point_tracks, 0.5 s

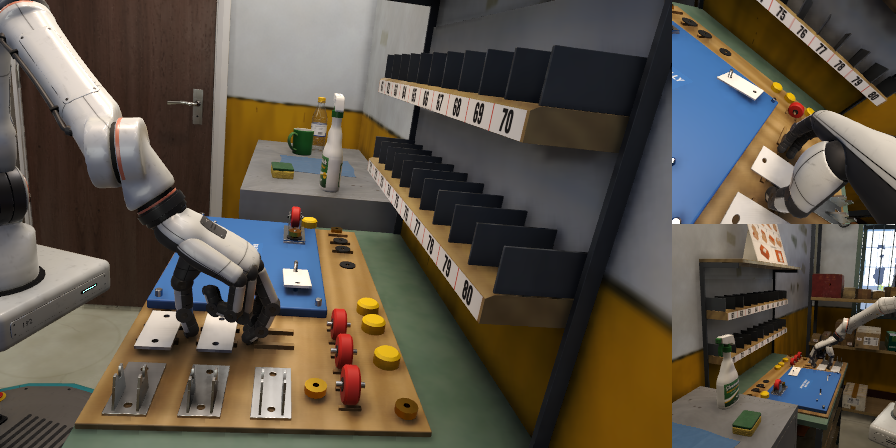R -175 155 723, -11 95 31, 99 7 13, 64, tips 21 24 177, 34 109 178, 9 109 178, -14 57 94, -30 55 84. Base. Camera 423, 12 -94 -31
0: (223.3, 252.1, 0.686)
1: (191.6, 324.1, 0.717)
2: (248.0, 326.6, 0.728)
3: (0.021, 0.024, 0.177)
4: (0.034, 0.109, 0.178)
5: (0.009, 0.109, 0.178)
6: (-0.014, 0.057, 0.094)
7: (-0.030, 0.055, 0.084)
base: (0.000, 0.000, 0.000)

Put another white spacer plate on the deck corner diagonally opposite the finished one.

0: (223.0, 252.9, 0.687)
1: (199.8, 325.2, 0.720)
2: (240.1, 326.9, 0.728)
3: (0.021, 0.031, 0.177)
4: (0.034, 0.099, 0.178)
5: (0.009, 0.100, 0.178)
6: (-0.014, 0.057, 0.093)
